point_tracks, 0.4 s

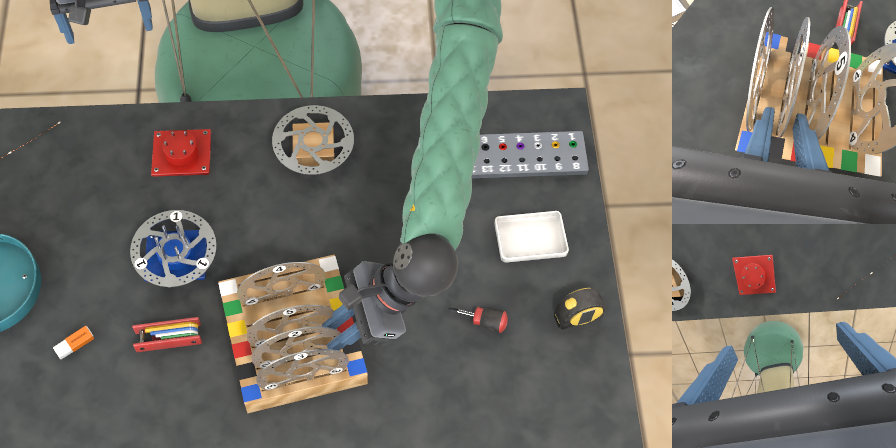R -349 -301 1663, 3 47 88, -98 18 -6, 110. L -2 163 1606, -60 52 61, -24 -84 48, 22. Camera 2391, -3 -48 -88
0: (89.5, -26.1, 1.558)
1: (149.5, 19.8, 1.667)
2: (65.3, 33.7, 1.659)
10: (384.2, 294.3, 1.533)
11: (330.2, 320.6, 1.616)
12: (337.0, 346.0, 1.596)

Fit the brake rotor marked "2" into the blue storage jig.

0: (89.5, -26.4, 1.558)
1: (149.5, 19.5, 1.667)
2: (65.3, 33.4, 1.659)
10: (383.1, 294.5, 1.534)
11: (331.0, 327.3, 1.612)
12: (334.2, 339.6, 1.602)
